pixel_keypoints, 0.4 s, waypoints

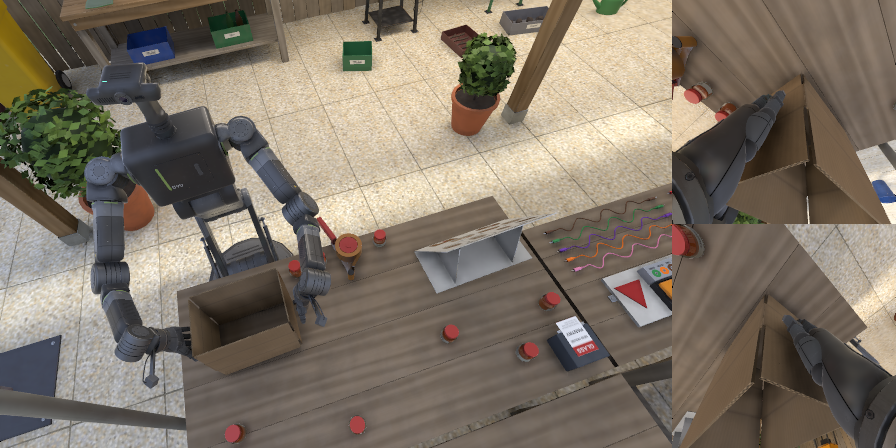R -383 344 1063, 86 -12 51, -40 48 78, 27, tips 56 103 75, 26 141 99, 5 150 106, -17 143 99, -40 123 86. L -178 280 1092, -86 43 27, -40 -23 -89, 28, tips 56 -104 74, 27 -142 98, 4 -150 106, -17 -139 104, -40 -123 86. Base. Camera 1281, -5 -54 -84

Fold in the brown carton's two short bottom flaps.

R312667451358646435359662437t500500500i500501498m500503496r500502498l500500500 L477583459436607441447618442t499500500i500500500m500497496r500496495l500500499 B500500500
